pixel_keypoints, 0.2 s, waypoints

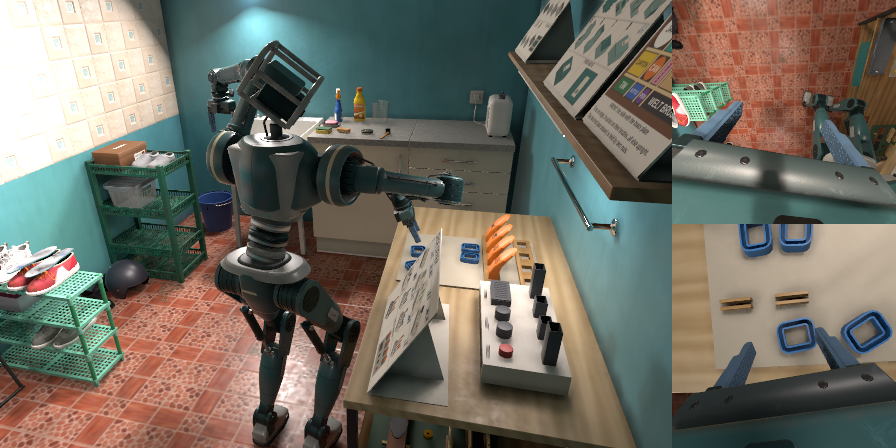R 302 37 1753, 44 83 33, -11 42 -90, 84. L -450 -379 1899, 2 90 43, 87 19 -46, 110. Base. Camera 870, -3 -90 -43

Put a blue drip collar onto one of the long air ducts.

R567473501579504501580523501 L385314501401362501377357501 B480495500
